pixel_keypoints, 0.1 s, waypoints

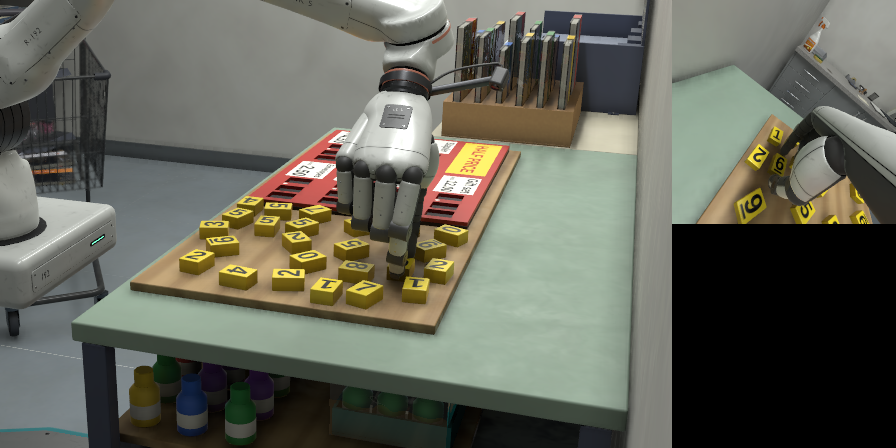R 80 36 1186, -3 96 29, -26 28 -93, 24, tips 21 34 177, 22 98 178, 9 62 105, -14 57 94, -30 55 84. Base. Camera 1319, 2 -95 -33

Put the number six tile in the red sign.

R569404501567540498561554504t500504500i500494500m500500500r500500500l500501499 B500500500
